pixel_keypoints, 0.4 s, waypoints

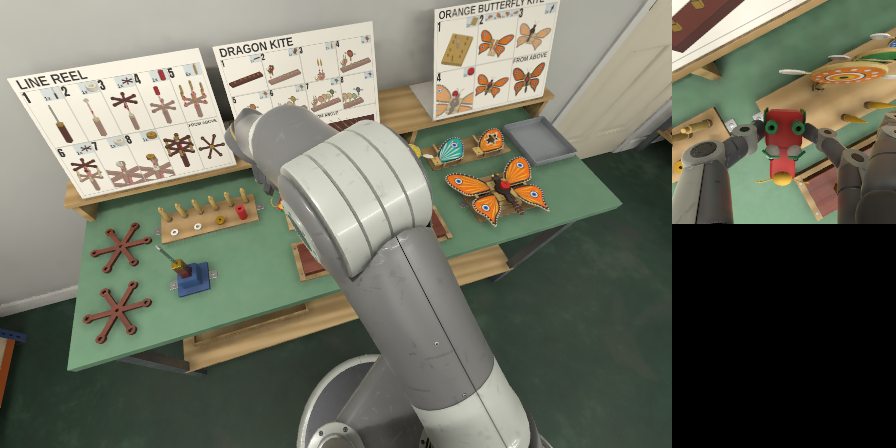R -130 -100 844, 9 24 97, 97 19 -14, 43, tips 0 -34 176, 30 122 160, 0 32 178, -30 122 159. Base. Head 40 59. Camera 783, 0 -51 -86

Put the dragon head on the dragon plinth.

R441419501445443499460447502t500518495i500488510m500472490r500488510 B500500500
